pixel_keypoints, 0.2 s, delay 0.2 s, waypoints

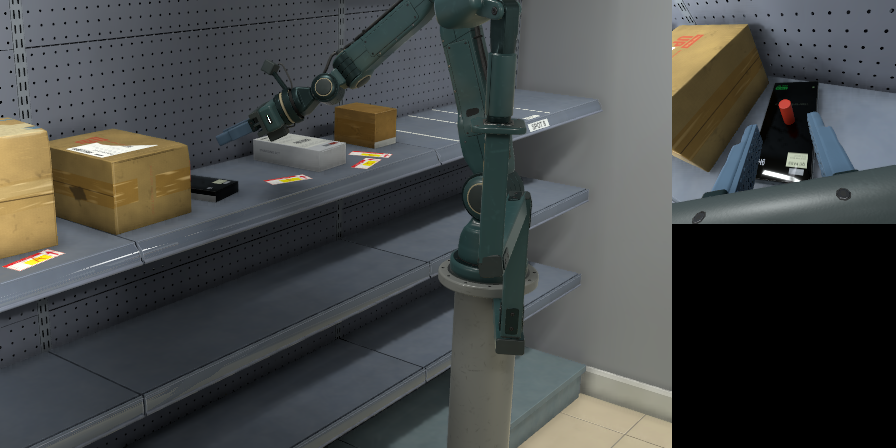R -210 -170 1840, -89 37 26, 15 -30 94, 44. Camera 795, 1 -95 -30

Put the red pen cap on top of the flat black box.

R448327498390370498398359498
